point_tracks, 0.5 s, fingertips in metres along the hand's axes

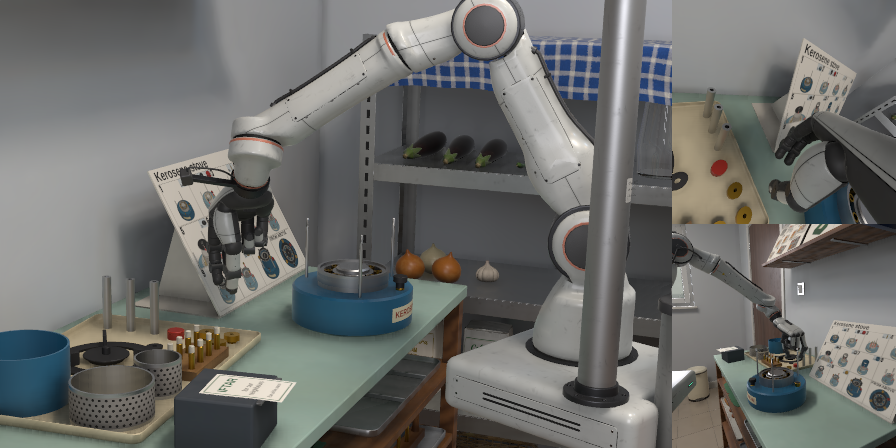R -190 95 1934, -2 98 21, -28 -20 94, 37, tips 21 38 177, 34 96 178, 9 96 178, -14 57 94, -30 55 84. Base. Camera 607, 2 -98 -21
0: (227.2, 210.2, 1.910)
1: (230.3, 281.0, 1.908)
2: (224.2, 273.0, 1.961)
3 thumb: (0.021, 0.038, 0.177)
4 index: (0.034, 0.096, 0.178)
5 middle: (0.009, 0.096, 0.178)
6 ring: (-0.014, 0.057, 0.094)
7 little: (-0.030, 0.055, 0.084)
base: (0.000, 0.000, 0.000)

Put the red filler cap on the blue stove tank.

0: (193.3, 227.2, 1.883)
1: (190.6, 299.1, 1.879)
2: (197.4, 290.5, 1.935)
6 ring: (-0.014, 0.058, 0.093)
